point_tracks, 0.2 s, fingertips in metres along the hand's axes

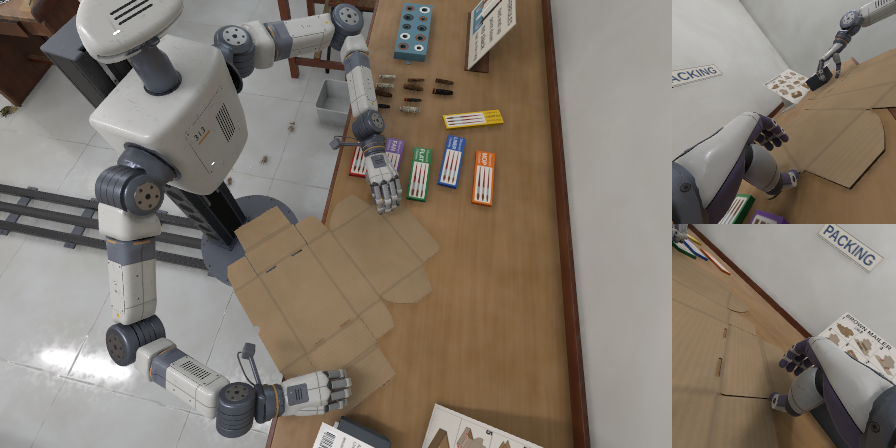R -10 355 771, 47 30 83, 86 -36 -36, 41, tips 14 19 125, 21 75 125, 4 75 125, -12 76 122, -27 78 109. L 121 -54 955, 15 87 48, -16 -46 87, 46, tips 14 -17 124, 21 -78 125, 4 -78 125, -12 -78 122, -28 -80 109. Base. Camera 1676, -3 -42 -90
0: (301.3, 384.9, 0.672)
1: (319.4, 382.3, 0.782)
2: (342.5, 377.0, 0.760)
3 thumb: (0.014, 0.019, 0.125)
4 index: (0.021, 0.075, 0.125)
5 middle: (0.004, 0.075, 0.125)
6 ring: (-0.012, 0.076, 0.122)
7 little: (-0.027, 0.078, 0.109)
10: (374.1, 163.1, 0.898)
11: (375.1, 199.1, 0.984)
12: (381.4, 208.7, 0.926)
13 thumb: (0.014, -0.017, 0.124)
14 index: (0.021, -0.078, 0.125)
15 middle: (0.004, -0.078, 0.125)
16 ring: (-0.012, -0.078, 0.122)
17 little: (-0.028, -0.080, 0.109)
base: (0.000, 0.000, 0.000)

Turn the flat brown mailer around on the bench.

0: (286.7, 377.4, 0.679)
1: (304.3, 375.8, 0.791)
2: (328.7, 369.8, 0.769)
3 thumb: (0.015, 0.015, 0.125)
5 middle: (0.004, 0.076, 0.125)
10: (390.1, 167.8, 0.892)
11: (390.3, 204.2, 0.977)
12: (398.1, 213.7, 0.916)
13 thumb: (0.014, -0.015, 0.125)
